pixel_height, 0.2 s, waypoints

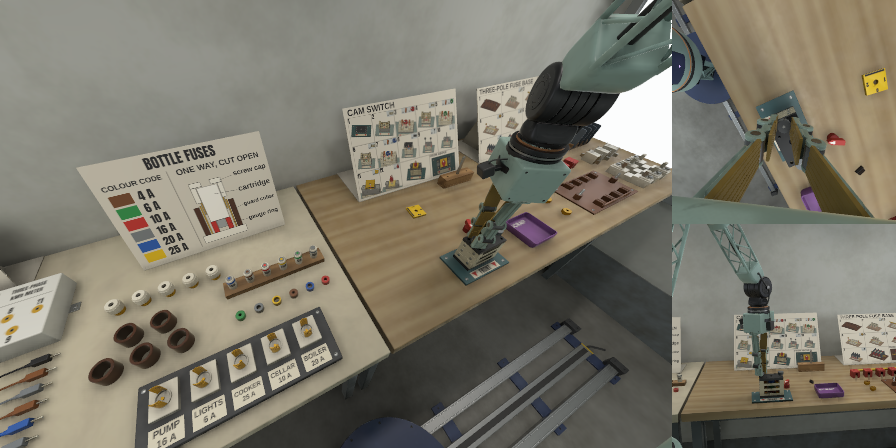R 368 476 412, 0 100 0, 11 0 99, 23. Base. Camera 602, 0 72 69, 100 0 0

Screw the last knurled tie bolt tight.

R479235126500541500490 B500500500
